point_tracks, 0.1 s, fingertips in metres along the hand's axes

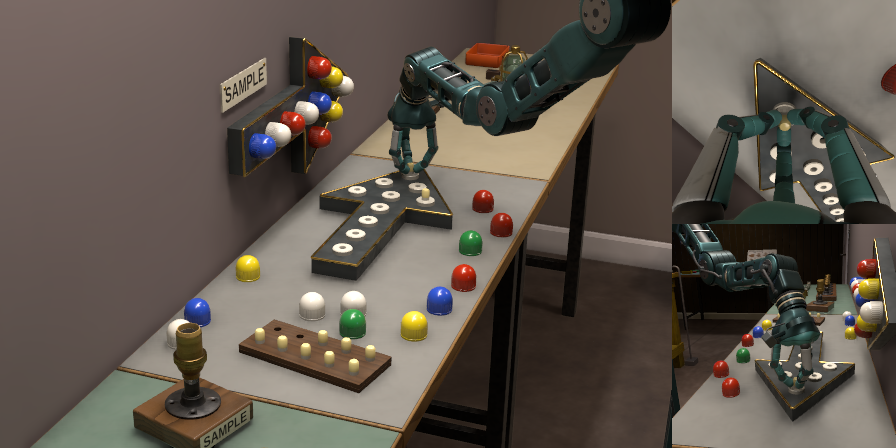R 154 -121 2316, 0 91 42, 23 41 -88, 9, tips 0 -12 151, 12 7 152, -12 7 152. Base. Camera 887, 0 -91 -41
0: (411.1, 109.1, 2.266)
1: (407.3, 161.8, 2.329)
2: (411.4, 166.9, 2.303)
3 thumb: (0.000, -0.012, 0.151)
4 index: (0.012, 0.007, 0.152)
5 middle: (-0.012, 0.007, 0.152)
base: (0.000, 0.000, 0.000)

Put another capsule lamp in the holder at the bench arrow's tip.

0: (410.5, 108.6, 2.266)
1: (407.0, 161.6, 2.329)
2: (411.2, 166.6, 2.302)
3 thumb: (0.000, -0.013, 0.151)
4 index: (0.012, 0.006, 0.151)
5 middle: (-0.012, 0.007, 0.151)
